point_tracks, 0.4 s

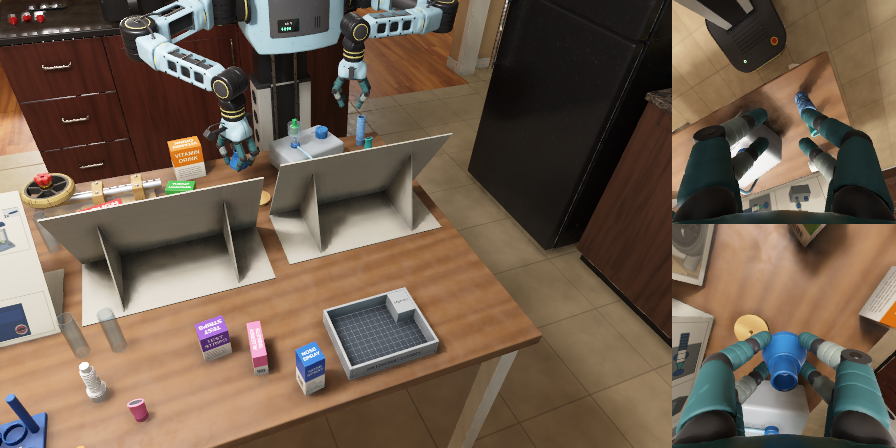R -261 -170 1329, -3 75 66, -75 -45 48, 26, tips 20 -20 131, 19 22 130, -19 23 131, -19 -22 131. L 45 -377 1511, -3 75 66, 99 11 -7, 34, tips 19 25 131, 19 -25 131, -19 -25 131, -19 25 130. Base. Camera 1731, 3 -75 -66
0: (233.1, 120.2, 1.250)
1: (243.5, 163.3, 1.318)
2: (232.3, 156.6, 1.340)
3: (0.020, -0.020, 0.131)
4: (0.019, 0.022, 0.130)
5: (-0.019, 0.023, 0.131)
6: (-0.019, -0.022, 0.131)
10: (352.1, 62.0, 1.432)
11: (358.6, 100.7, 1.509)
12: (341.1, 99.1, 1.513)
13: (0.019, 0.025, 0.131)
14: (0.019, -0.025, 0.131)
15: (-0.019, -0.025, 0.131)
16: (-0.019, 0.025, 0.130)
base: (0.000, 0.000, 0.000)

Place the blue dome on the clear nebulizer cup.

0: (240.1, 108.2, 1.247)
1: (249.5, 149.8, 1.323)
2: (239.4, 147.3, 1.331)
3: (0.019, -0.007, 0.127)
4: (0.019, 0.000, 0.122)
5: (-0.019, 0.000, 0.122)
6: (-0.019, 0.001, 0.122)
10: (352.1, 62.0, 1.432)
11: (358.7, 100.7, 1.509)
12: (341.0, 99.0, 1.513)
13: (0.018, 0.026, 0.131)
14: (0.019, -0.025, 0.130)
